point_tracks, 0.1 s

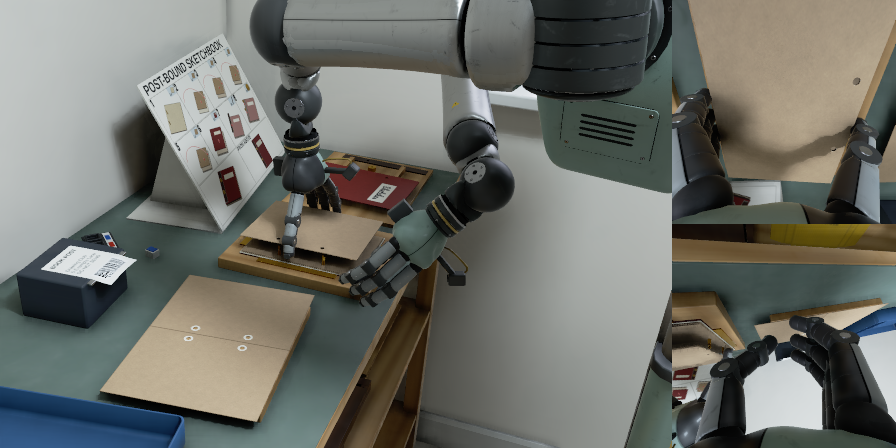R 35 87 1093, -75 61 25, -7 31 -95, 14, tips 0 -17 145, 23 15 147, 0 15 147, -23 15 147. L -48 9 1297, 5 89 45, -35 44 -83, 126, tips 0 85 139, 23 -82 142, 0 -83 140, -23 -82 142. Base. Camera 654, 5 -89 -46
0: (422.3, 232.7, 1.062)
1: (359.2, 277.1, 1.109)
2: (358.3, 286.0, 1.077)
3: (0.000, -0.017, 0.145)
4: (0.023, 0.015, 0.147)
5: (0.000, 0.015, 0.147)
6: (-0.023, 0.015, 0.147)
10: (302.6, 165.1, 1.243)
11: (290.9, 247.7, 1.237)
12: (322.9, 210.7, 1.358)
13: (0.000, 0.085, 0.139)
14: (0.023, -0.082, 0.142)
15: (0.000, -0.083, 0.140)
16: (-0.023, -0.082, 0.142)
base: (0.000, 0.000, 0.000)

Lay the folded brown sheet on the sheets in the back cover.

0: (422.7, 232.4, 1.063)
1: (359.6, 276.8, 1.110)
2: (358.7, 285.7, 1.077)
5: (0.000, 0.015, 0.146)
6: (-0.023, 0.015, 0.146)
10: (303.7, 169.1, 1.238)
11: (292.0, 252.1, 1.232)
12: (324.0, 214.6, 1.352)
13: (0.000, 0.081, 0.141)
14: (0.023, -0.081, 0.142)
15: (0.000, -0.083, 0.141)
16: (-0.023, -0.077, 0.144)
